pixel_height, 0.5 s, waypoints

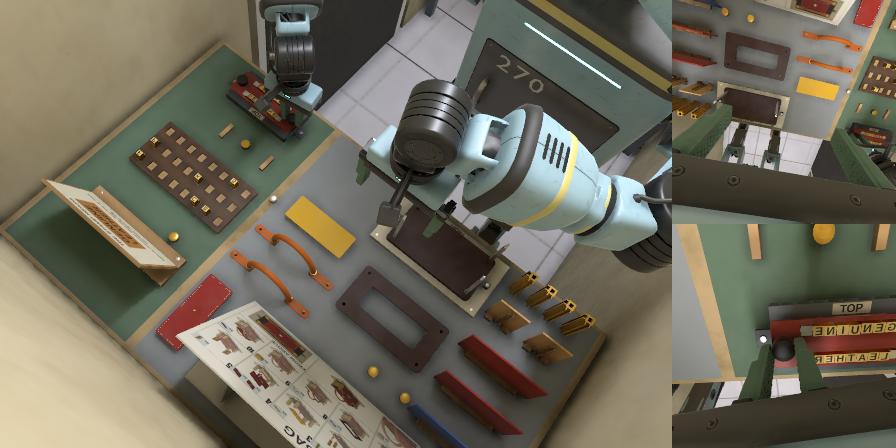R -3 1070 667, 0 100 -1, -86 0 50, 24. L 148 717 315, 0 100 0, -77 0 64, 110. Base. Camera 1115, 8 93 36, 100 -9 0

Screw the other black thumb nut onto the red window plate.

R291115045500524500477 L396201398 B500500500
